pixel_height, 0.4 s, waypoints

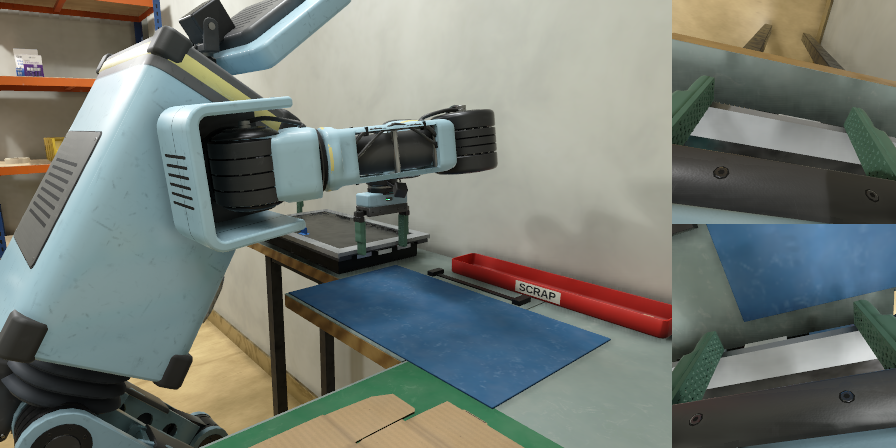R 101 276 1016, 2 100 -4, -82 -1 -57, 110. L -170 279 1412, -2 100 3, 82 0 57, 110. Base. Camera 332, 0 22 98, 100 2 0

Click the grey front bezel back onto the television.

R377246049504499502500 L285216047497500497500 B500500500
